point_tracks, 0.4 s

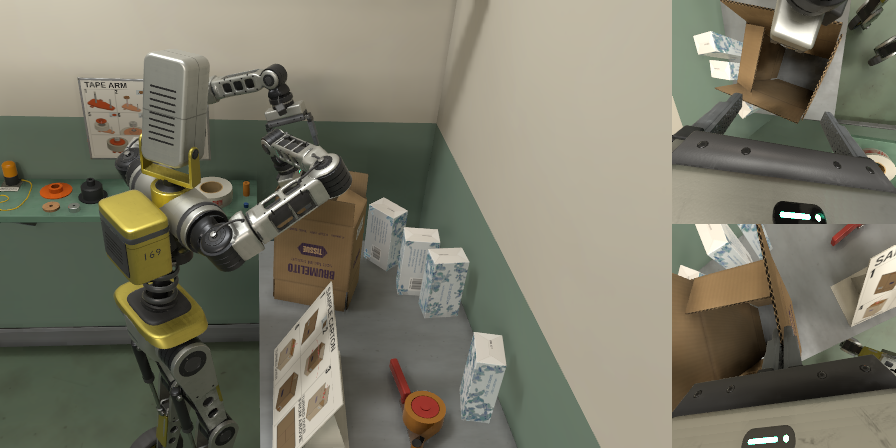R -79 -58 1881, 40 77 49, -20 60 -78, 3. L -115 -230 1930, 28 87 39, -94 17 29, 110. Base. Camera 1400, 7 -82 -56
0: (288.7, 168.4, 1.822)
1: (308.1, 200.2, 1.890)
2: (306.2, 204.8, 1.872)
10: (282.8, 105.5, 1.883)
11: (275.5, 148.9, 1.949)
12: (316.4, 139.6, 1.911)
base: (0.000, 0.000, 0.000)

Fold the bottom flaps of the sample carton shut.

0: (289.3, 168.4, 1.823)
1: (308.1, 200.8, 1.889)
2: (306.4, 204.8, 1.874)
10: (284.7, 124.9, 1.915)
11: (277.4, 166.9, 1.981)
12: (317.7, 158.1, 1.943)
